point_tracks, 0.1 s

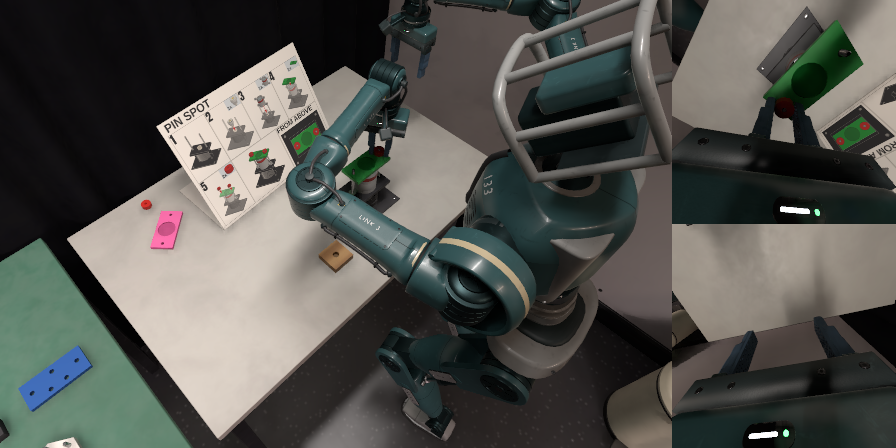R 187 -415 1180, 0 57 82, -70 -59 41, 80. L 104 -178 1087, 0 56 83, -97 -21 14, 26. Base. Camera 1767, 0 -56 -83
0: (413.3, 20.7, 1.081)
1: (421.6, 72.5, 1.160)
2: (392.3, 55.4, 1.200)
10: (382.6, 110.2, 0.988)
11: (369.1, 147.0, 1.090)
12: (387.7, 150.5, 1.084)
base: (0.000, 0.000, 0.000)

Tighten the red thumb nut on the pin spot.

0: (413.2, 20.7, 1.082)
1: (421.5, 72.5, 1.160)
2: (392.3, 55.4, 1.201)
10: (382.5, 110.1, 0.988)
11: (374.2, 147.6, 1.089)
12: (382.3, 149.9, 1.085)
